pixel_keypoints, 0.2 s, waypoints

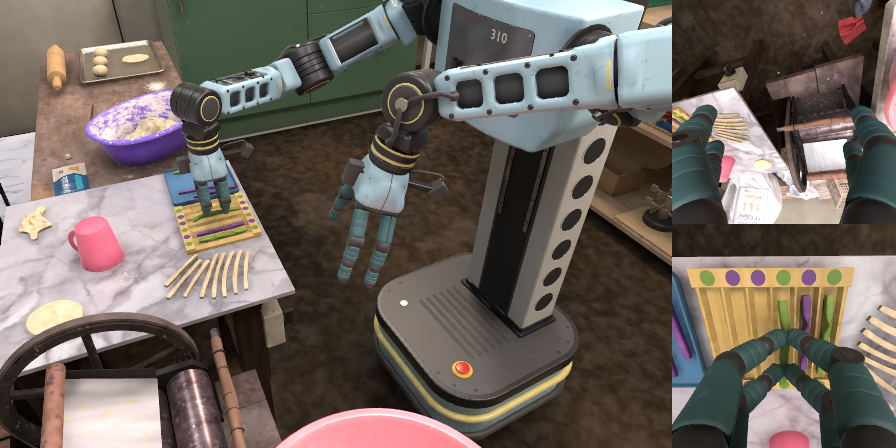R -245 -35 1046, 1 79 61, 40 56 -73, 0, tips 19 -4 132, 19 10 133, -19 7 132, -19 -7 132. L 22 26 720, -33 77 55, 10 60 -79, 112, tips 19 66 131, 19 -66 131, -19 -66 131, -19 66 131. Base. Camera 1259, -1 -79 -61

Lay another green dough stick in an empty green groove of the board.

R370404509t500505497i500492496m500493497r500507497 L548420500521574500510484500 B500500500
